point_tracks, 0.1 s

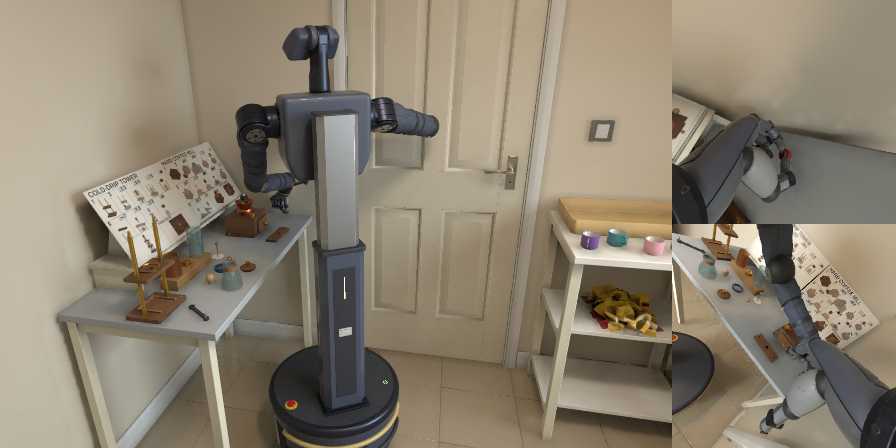R -31 -229 1952, 3 93 36, -99 7 -11, 96, tips 15 -12 123, 21 106 124, 4 106 125, -13 107 122, -28 104 102. L -257 -52 2253, 2 93 36, 52 30 -80, 5, tips 18 -32 106, 19 -59 108, 7 -45 63, -10 -43 56, -22 -41 51. Base. Camera 1541, -3 -93 -36
0: (326.8, 140.9, 1.909)
1: (341.3, 168.3, 1.958)
2: (314.1, 169.8, 1.946)
3: (0.015, -0.012, 0.123)
4: (0.021, 0.106, 0.124)
5: (0.004, 0.106, 0.125)
6: (-0.013, 0.107, 0.122)
7: (-0.028, 0.104, 0.102)
10: (280.8, 188.8, 2.210)
11: (283.5, 213.0, 2.244)
12: (281.4, 211.6, 2.263)
13: (0.018, -0.032, 0.106)
14: (0.019, -0.059, 0.108)
15: (0.007, -0.045, 0.063)
16: (-0.010, -0.043, 0.056)
17: (-0.022, -0.041, 0.051)
base: (0.000, 0.000, 0.000)

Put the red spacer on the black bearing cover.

0: (326.8, 140.9, 1.909)
1: (341.3, 168.3, 1.959)
2: (314.1, 169.8, 1.946)
10: (280.7, 188.0, 2.209)
11: (283.3, 212.1, 2.244)
12: (281.5, 210.9, 2.260)
13: (0.018, -0.038, 0.103)
14: (0.019, -0.052, 0.105)
15: (0.007, -0.044, 0.063)
16: (-0.010, -0.044, 0.056)
17: (-0.021, -0.041, 0.051)
